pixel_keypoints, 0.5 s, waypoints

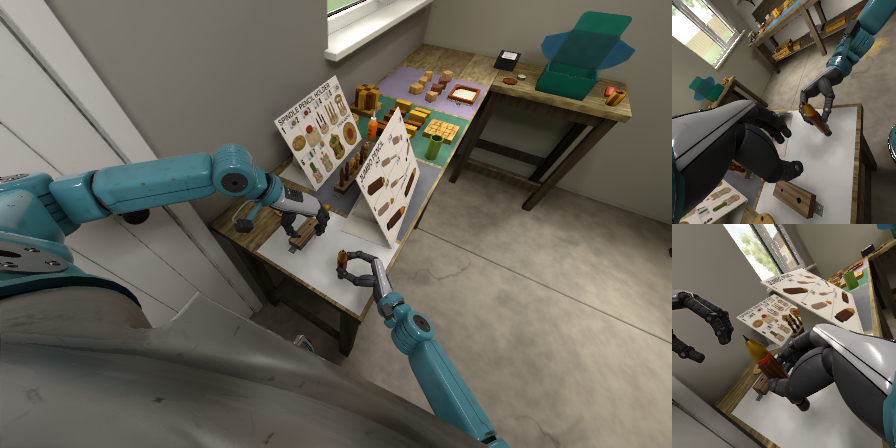R 21 104 630, -91 -19 38, 38 -76 52, 18, tips 16 29 124, 24 61 125, 6 62 125. L -71 17 580, 0 61 80, -97 20 -15, 40, tips 15 -19 124, 24 -74 125, 7 -75 125. Base. Head 25 53. Camera 668, 0 -60 -80

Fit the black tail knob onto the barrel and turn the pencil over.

R556585515509557468512551469t502518494i498491497m500492497 L464457500456513499483505501t500502500i500497500m500498500 B500500500 E499500
